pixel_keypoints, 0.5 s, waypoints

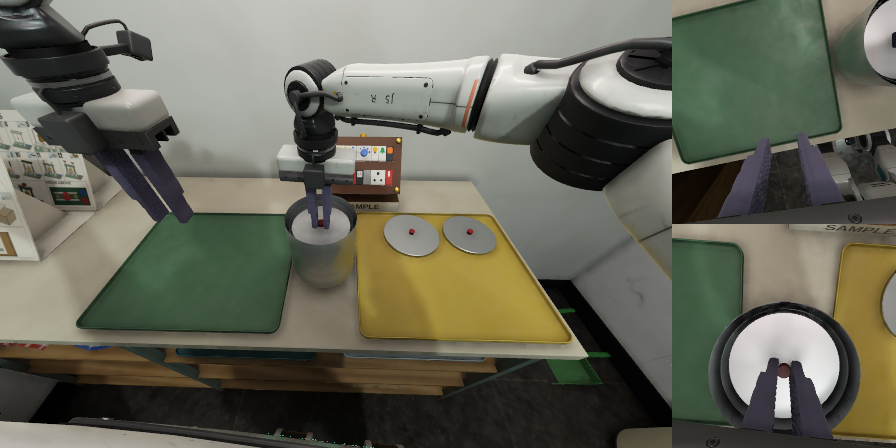R -33 -6 493, -1 69 72, 100 8 -6, 14. L -258 -19 350, 0 69 72, 100 7 -6, 32. Base. Head 6 46. Camera 506, 0 -70 -72

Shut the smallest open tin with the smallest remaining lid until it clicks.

R481426501473494501495496499 L282367503351481501320478501 B500500500 E500500
